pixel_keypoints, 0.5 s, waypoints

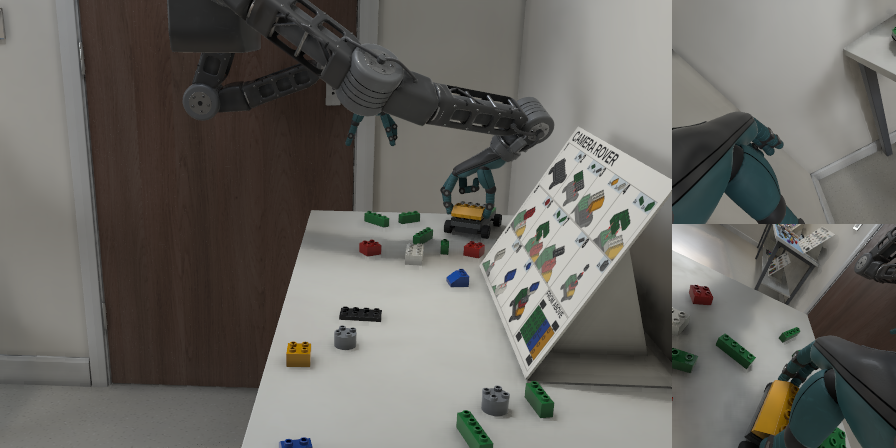R 276 -30 1480, -4 96 29, -90 -16 41, 61, tips 15 7 124, 23 82 126, 6 82 125, -10 41 61. L 92 -219 1873, -1 96 29, -100 1 -6, 96, tips 15 12 123, 21 -106 124, 4 -106 125, -13 -107 122. Base. Camera 449, 1 -96 -29

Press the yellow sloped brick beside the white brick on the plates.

R635394500647482501612474499t501500500i500500501m500500501r500500501 L534307500 B500500500
